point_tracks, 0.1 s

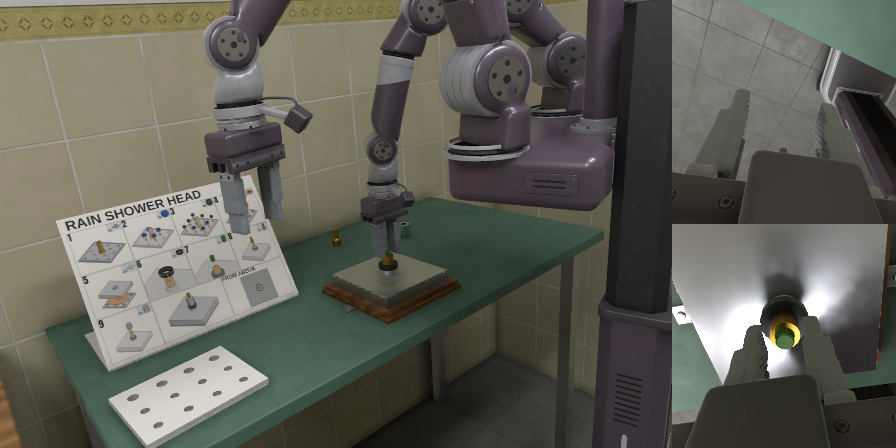R 111 55 1138, 9 95 31, 79 -26 56, 30. L -108 -9 712, 10 94 31, 61 -31 73, 52. Base. Camera 510, -10 -95 -31
0: (382.5, 195.4, 1.102)
1: (377.4, 251.6, 1.124)
2: (394.2, 245.0, 1.153)
10: (242.0, 128.7, 0.674)
11: (274.5, 208.8, 0.739)
12: (236.2, 224.8, 0.686)
base: (0.000, 0.000, 0.000)

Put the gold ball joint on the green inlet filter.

0: (382.1, 190.8, 1.099)
1: (377.0, 247.3, 1.122)
2: (393.9, 240.8, 1.150)
10: (241.8, 128.8, 0.674)
11: (274.3, 208.9, 0.738)
12: (236.1, 224.9, 0.686)
